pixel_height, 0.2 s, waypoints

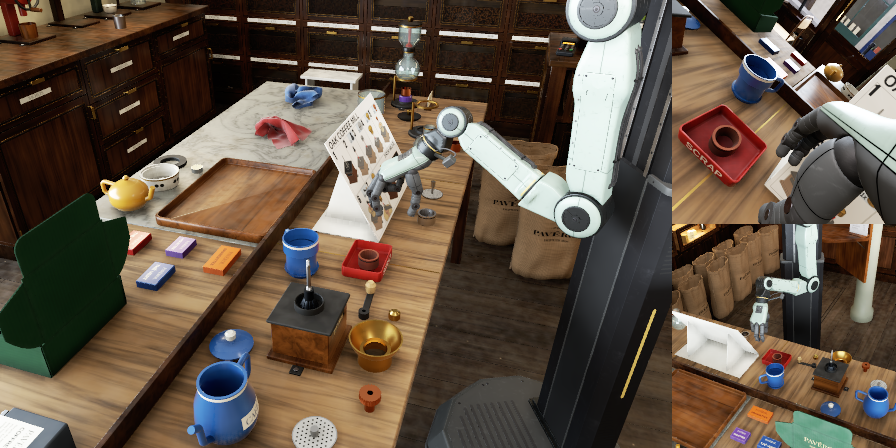R 149 699 1231, -1 100 0, -99 -1 12, 60, tips 20 16 149, 31 95 150, 8 96 150, -13 48 79. Base. Camera 817, 0 52 86, 100 0 0

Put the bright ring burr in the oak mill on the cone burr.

R402198132500519499500t500500500i500500500m500500500r500500500 B500500500
